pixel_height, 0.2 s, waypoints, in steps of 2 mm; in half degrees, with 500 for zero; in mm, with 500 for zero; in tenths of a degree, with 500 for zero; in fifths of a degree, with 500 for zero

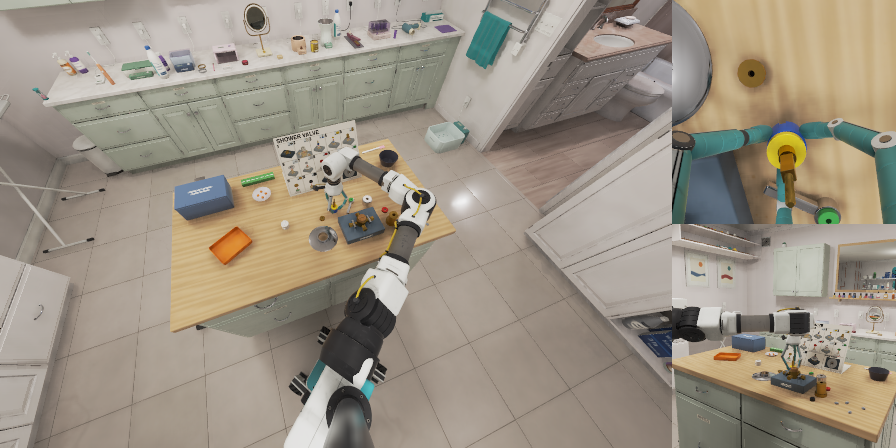R -12 925 658, 0 100 -1, 36 1 93, 31, tips 0 -19 199, 20 12 199, -20 12 199. Base. Head -59 58. Camera 1837, 0 85 52, 100 0 0

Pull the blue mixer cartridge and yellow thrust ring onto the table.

R333209450500500500485t500516495i480488493m520487492 B500500500
